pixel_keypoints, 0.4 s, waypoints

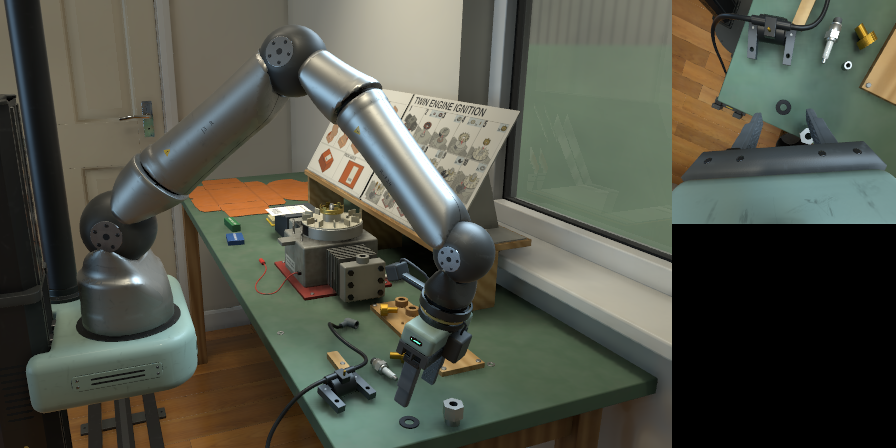R 116 230 872, -21 87 45, 63 -23 74, 62. Base. Camera 539, 0 -96 -29

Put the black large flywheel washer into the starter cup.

R600654508561772508591734507 B500500500
